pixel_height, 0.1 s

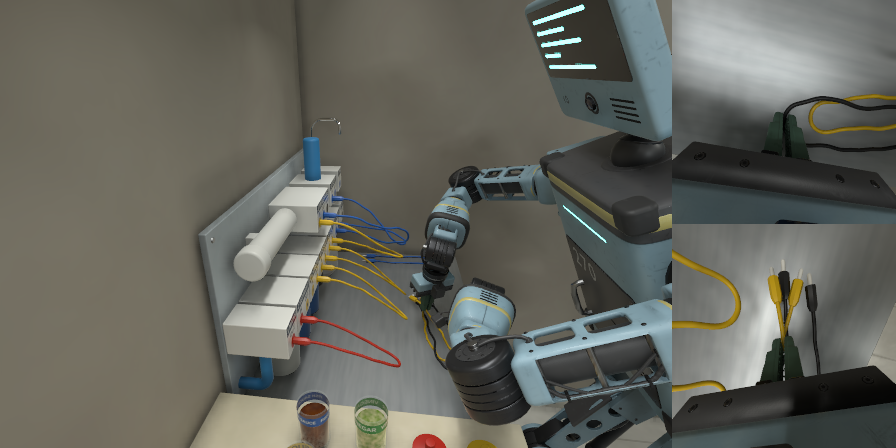R 246 650 932, -8 97 23, 95 0 32, 4. L 271 676 713, -20 98 3, 16 0 99, 6. Base. Camera 693, -1 38 93, 100 3 0

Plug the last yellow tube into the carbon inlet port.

R429295067500500500496 L454366017500500500501 B500500500
